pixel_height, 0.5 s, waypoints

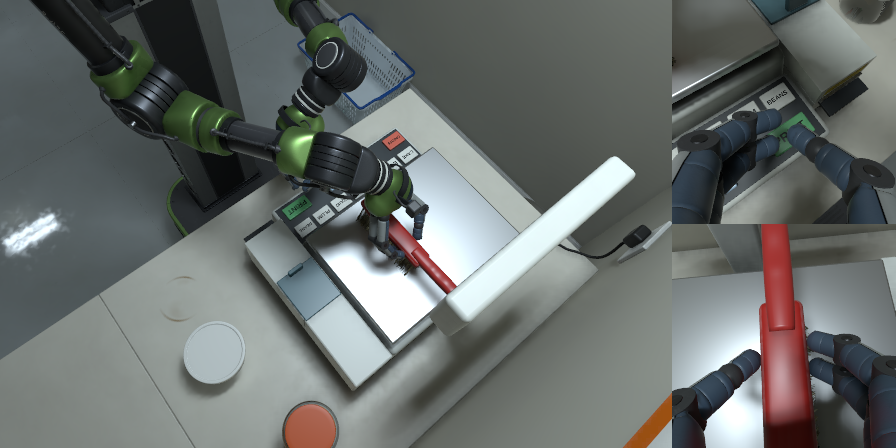R 152 805 309, 37 81 -46, -78 0 -63, 35, tips 0 -26 146, 12 26 147, -12 26 146. L -43 835 444, 0 78 -63, -100 1 1, 4, tips 0 11 145, 12 -10 147, -12 -10 147. Camera 984, 3 92 39, 100 -3 0

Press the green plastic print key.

R405241178500500500481t500516495i500488497m500488497 L290198113499507501501t500500500i500500500m500500500
